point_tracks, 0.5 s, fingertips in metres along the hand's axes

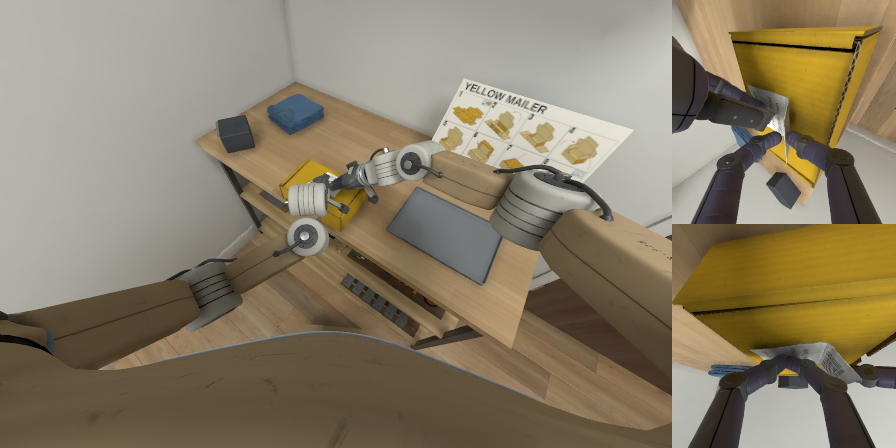R -1 -130 693, -50 -3 86, -70 61 -38, 0, tips 0 -4 144, 0 7 146. L -43 -100 656, 4 -24 97, -42 88 23, 3, tips 0 10 146, 0 -10 146. Base. Head 5 57. Camera 602, 0 -54 -84
0: (357.8, 175.3, 0.590)
1: (337.1, 179.3, 0.697)
2: (332.6, 182.8, 0.689)
3 thumb: (0.000, -0.004, 0.144)
4 index: (0.000, 0.007, 0.146)
10: (315.3, 193.3, 0.540)
11: (318.7, 192.4, 0.659)
12: (321.9, 185.1, 0.653)
13 thumb: (0.000, 0.010, 0.146)
14 index: (0.000, -0.010, 0.146)
base: (0.000, 0.000, 0.000)
head: (0.085, 1.001)

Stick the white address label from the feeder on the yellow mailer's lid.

0: (357.4, 177.4, 0.594)
1: (336.9, 181.7, 0.702)
2: (332.5, 185.1, 0.694)
3 thumb: (0.000, 0.015, 0.134)
4 index: (0.000, -0.023, 0.127)
10: (315.6, 192.5, 0.539)
11: (318.0, 194.0, 0.660)
12: (323.2, 182.1, 0.651)
13 thumb: (0.000, 0.020, 0.146)
14 index: (0.000, -0.016, 0.146)
